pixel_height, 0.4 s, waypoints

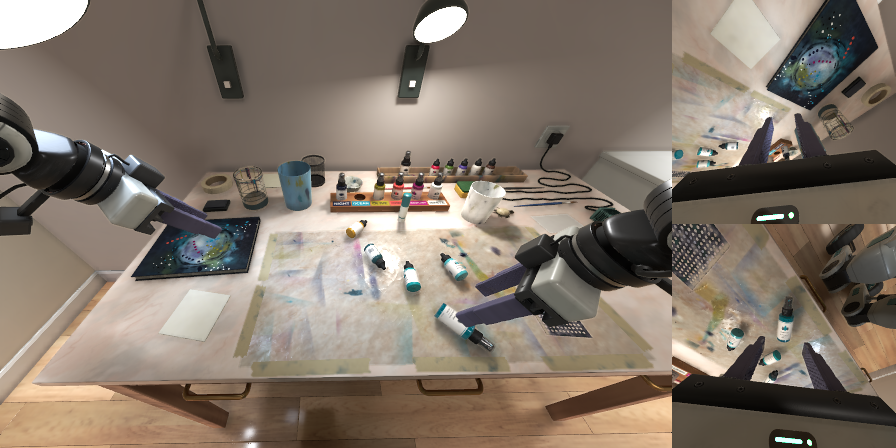R 243 359 197, -23 94 23, -73 -1 -69, 70. L -251 287 320, 23 85 48, -76 -15 63, 40. Base. Head -2 42. Camera 459, 0 67 74, 100 0 0

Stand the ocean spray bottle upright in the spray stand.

R478304100500497499500 L204223172500501501500 B500500500 E500500
